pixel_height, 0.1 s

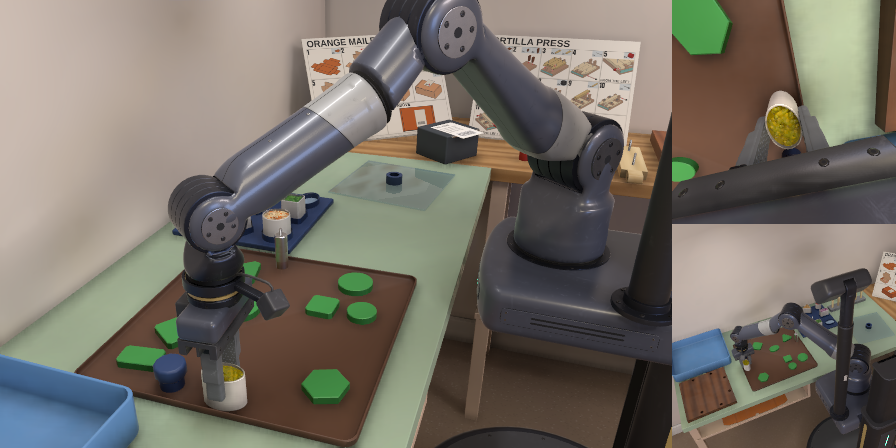R -138 496 589, 0 100 0, -25 -1 -97, 36. Base. Camera 537, 0 44 90, 100 0 0

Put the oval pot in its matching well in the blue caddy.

R222369053500501500487 B500500500
